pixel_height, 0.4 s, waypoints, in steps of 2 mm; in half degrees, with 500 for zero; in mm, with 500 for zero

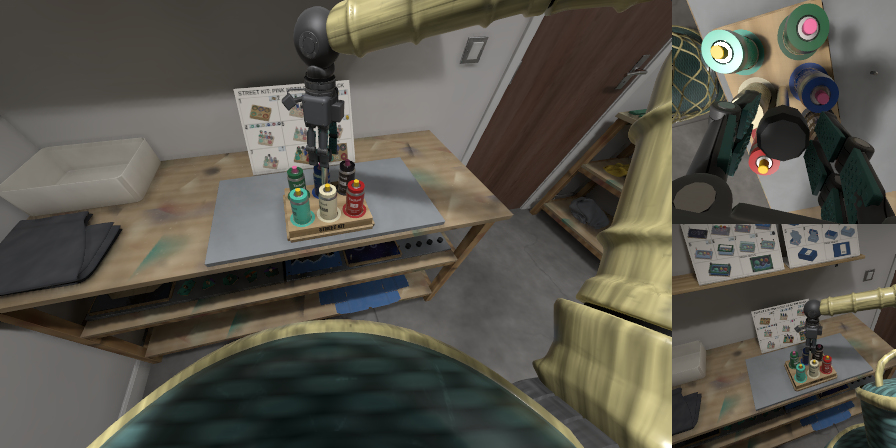R -33 324 516, 0 100 1, 33 -1 95, 54. Camera 1379, 0 76 65, 100 0 0

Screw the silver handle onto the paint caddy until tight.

R323152527500398499500
